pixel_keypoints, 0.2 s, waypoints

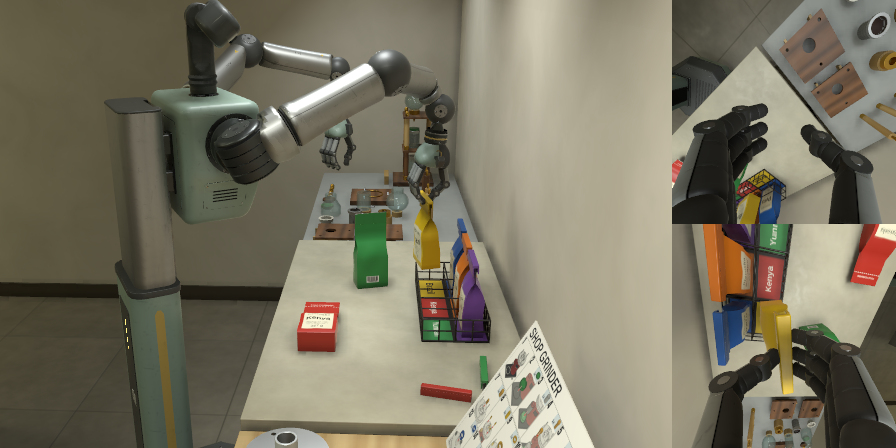R 240 -73 1861, -11 94 32, -98 -5 -18, 8, tips 0 -12 142, 23 14 146, 0 14 146, -23 13 146. L 12 -200 2277, 1 95 32, 75 -22 63, 38, tips 0 29 145, 23 -27 146, 0 -27 147, -23 -27 147. Base. Camera 821, -1 -95 -32

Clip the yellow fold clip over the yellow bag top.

R603397516599462515592460517t500531479i500480491m500478490r500480491 L502352500510405502495409499t500500500i500500500m500500500r500500500 B500500500
